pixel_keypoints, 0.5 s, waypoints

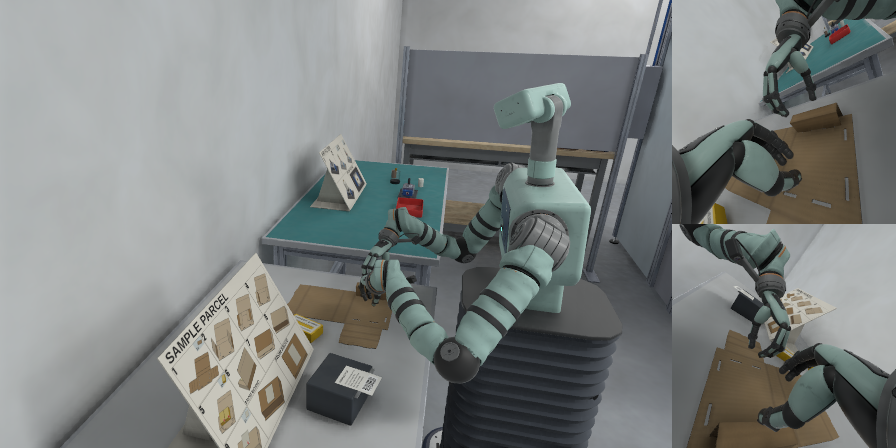R 121 159 1448, -13 99 6, -70 -4 -72, 50, tips 13 8 104, 18 71 105, 3 70 106. L 100 218 1363, 4 81 59, 48 50 -72, 16, tips 13 -26 103, 18 -54 104, 4 -55 105. Base. Camera 787, 2 -92 -38

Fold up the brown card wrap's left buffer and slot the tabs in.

R543526477549586474526585485t500500500i500500500m500499500 L530573468531624473528614470t500500501i500500501m500502501 B500500500
